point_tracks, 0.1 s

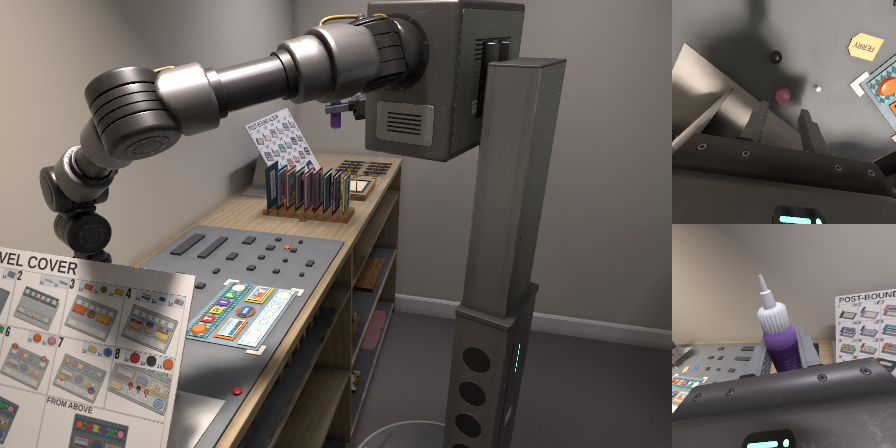R -22 -361 1550, -99 13 7, 1 -38 92, 32. L -429 202 916, 0 92 38, 97 -10 23, 43. Base. Camera 1467, 0 -93 -38
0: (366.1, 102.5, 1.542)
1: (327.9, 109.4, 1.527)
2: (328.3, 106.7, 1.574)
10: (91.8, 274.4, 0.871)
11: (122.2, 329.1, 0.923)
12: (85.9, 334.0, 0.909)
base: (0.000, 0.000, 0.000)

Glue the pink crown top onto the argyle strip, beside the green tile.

0: (366.0, 102.5, 1.542)
1: (328.0, 108.5, 1.541)
2: (328.2, 107.5, 1.559)
10: (94.8, 289.2, 0.883)
11: (124.5, 342.5, 0.935)
12: (88.8, 347.5, 0.921)
